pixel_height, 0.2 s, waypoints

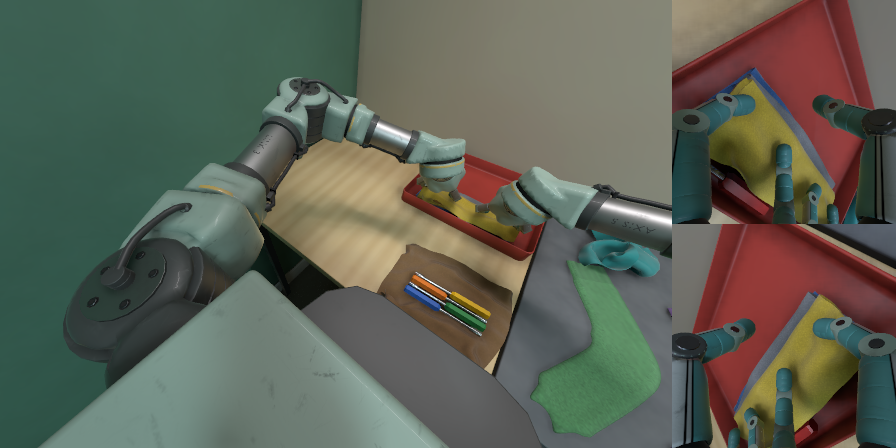R 435 423 397, 45 71 54, -45 71 -55, 62, tips 0 -39 147, 34 19 147, -34 20 147. L 310 422 502, 45 71 54, 45 -70 55, 61, tips 0 39 147, 34 -19 147, -33 -19 146. Base. Camera 481, 0 77 64, 100 0 0

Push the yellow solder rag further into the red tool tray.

R502209053500500500501t500500500i500500500m500500500 L443183053500500500501t500500500i500500500m500500500 B500500500
